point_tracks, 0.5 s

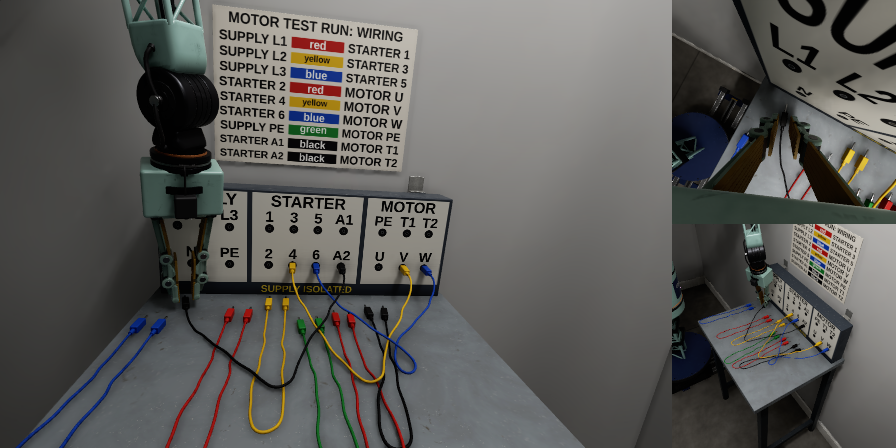R -287 119 639, -16 90 40, 88 -6 47, 22. Base. Camera 337, 7 -97 -24
0: (182.8, 229.2, 0.590)
1: (172.1, 287.1, 0.629)
2: (196.2, 283.9, 0.649)
base: (0.000, 0.000, 0.000)

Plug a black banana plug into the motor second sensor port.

0: (182.7, 239.2, 0.595)
1: (172.2, 296.1, 0.634)
2: (196.1, 292.7, 0.653)
